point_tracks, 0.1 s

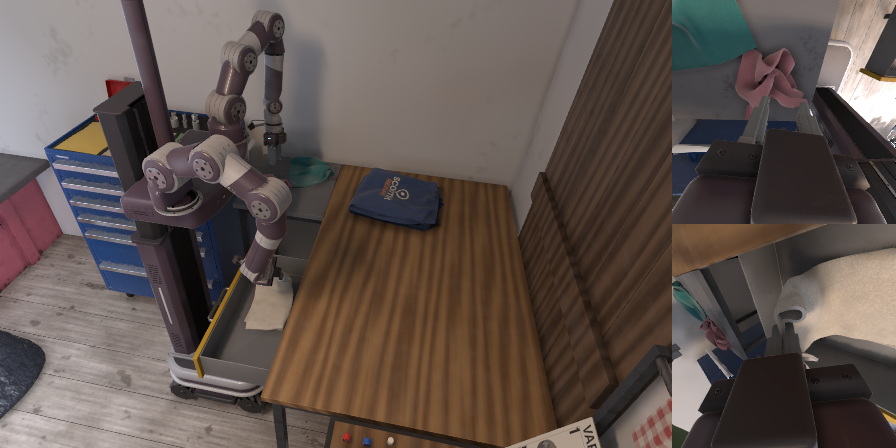R -213 161 1445, 10 15 98, -16 98 -13, 5. L -245 -260 1711, -5 82 56, -27 53 -80, 41. Base. Camera 1865, 3 -77 -64
0: (262.9, 268.9, 1.327)
1: (272.9, 266.7, 1.447)
2: (271.5, 274.1, 1.443)
10: (272.9, 129.8, 1.643)
11: (270.9, 161.3, 1.686)
12: (276.8, 155.1, 1.735)
base: (0.000, 0.000, 0.000)

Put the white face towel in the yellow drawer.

0: (264.3, 267.8, 1.340)
1: (274.1, 266.4, 1.459)
2: (273.0, 272.2, 1.457)
10: (272.8, 129.8, 1.643)
11: (270.9, 161.3, 1.686)
12: (276.8, 155.1, 1.735)
